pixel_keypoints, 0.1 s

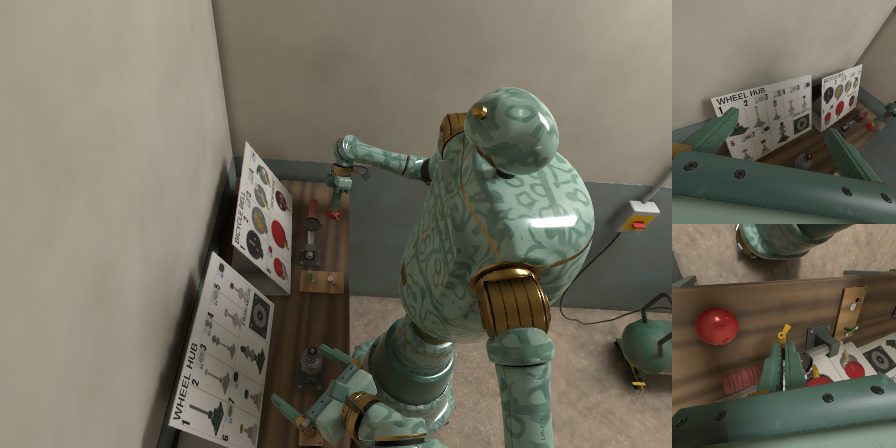R -7 -55 1455, -20 91 37, 24 41 -88, 5. L -57 265 744, -71 -20 68, 66 -55 52, 110. Base. Camera 1177, 8 -64 -76

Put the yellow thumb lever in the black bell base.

R505425490494471489497475498 L517775500 B500500500
